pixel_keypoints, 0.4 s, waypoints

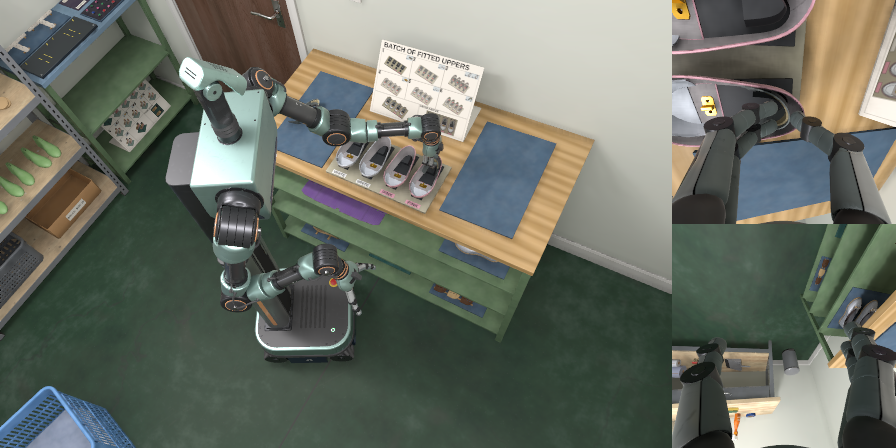R 87 202 1641, 49 44 75, 26 -90 35, 126, tips 0 -75 146, 12 74 147, -12 74 147. L 370 -246 1989, 23 35 91, 51 -84 19, 13, tips 0 15 145, 12 -15 146, -12 -15 146. Base. Camera 1726, -14 -49 -86

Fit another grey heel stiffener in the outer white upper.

R508574500 L595376497599391498594406497t500501500i500501500m500500500 B500500500
